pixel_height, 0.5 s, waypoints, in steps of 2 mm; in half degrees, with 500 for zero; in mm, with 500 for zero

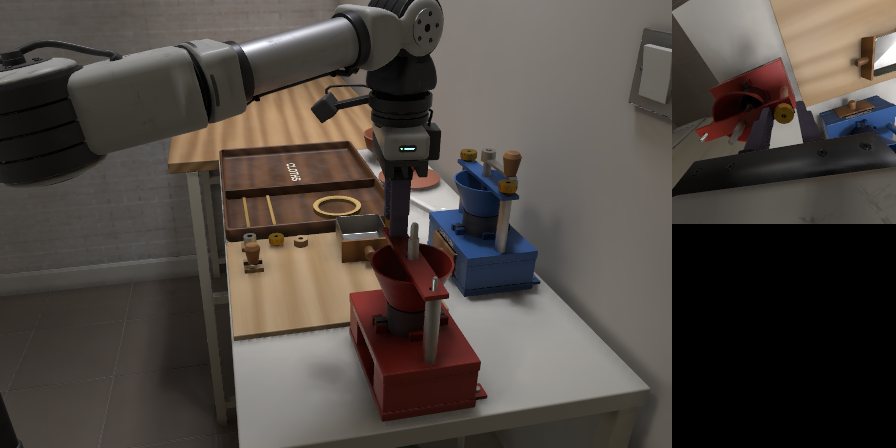R 70 304 641, 0 100 0, -6 0 100, 34. Camera 1328, 0 44 90, 100 1 0

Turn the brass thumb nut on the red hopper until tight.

R395217512500499500466
